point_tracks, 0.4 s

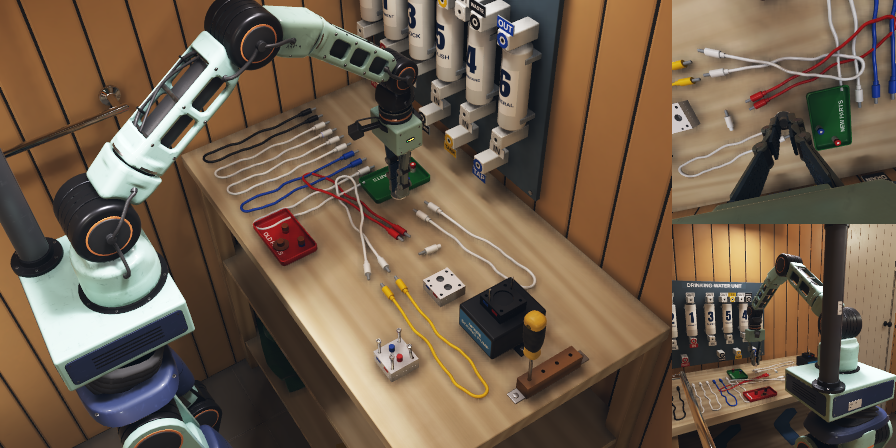R 130 -79 1631, 9 70 71, -50 -58 64, 14. Base. Camera 2037, -9 -71 -70
0: (395.9, 139.0, 1.546)
1: (402.8, 189.0, 1.620)
2: (393.5, 179.9, 1.642)
base: (0.000, 0.000, 0.000)

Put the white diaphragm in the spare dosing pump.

0: (427.3, 160.0, 1.456)
1: (431.0, 210.1, 1.533)
2: (424.9, 204.2, 1.546)
